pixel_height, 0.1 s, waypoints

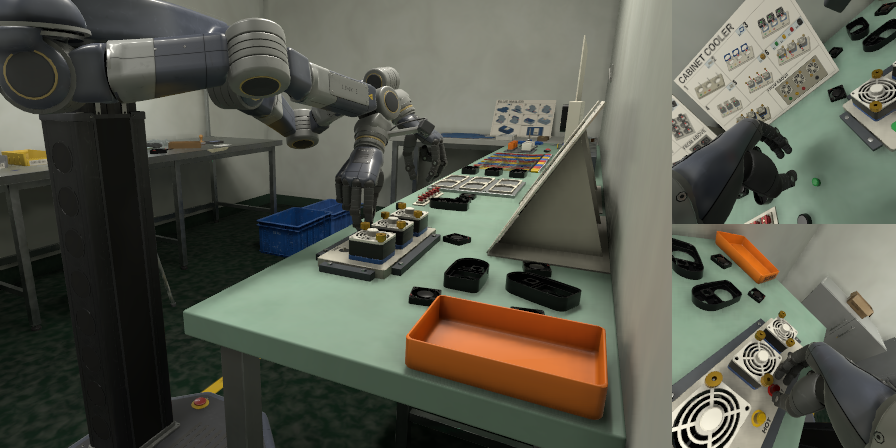R 58 221 841, 0 100 0, -35 0 -94, 16, tips 15 32 125, 24 63 126, 6 62 126, -10 41 64, -22 40 58. L 199 169 1069, 0 100 0, -88 0 47, 24, tips 15 -27 124, 23 -66 125, 6 -67 126, -10 -40 66, -22 -39 59. Base. Camera 267, 0 26 97, 100 0 0

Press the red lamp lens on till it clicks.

R365220048500499500484t500510500i500491500m500491500r500498502l501498502 L421174099500500500499t501499500i501500500m500500500r500500499l500500499 B500500500
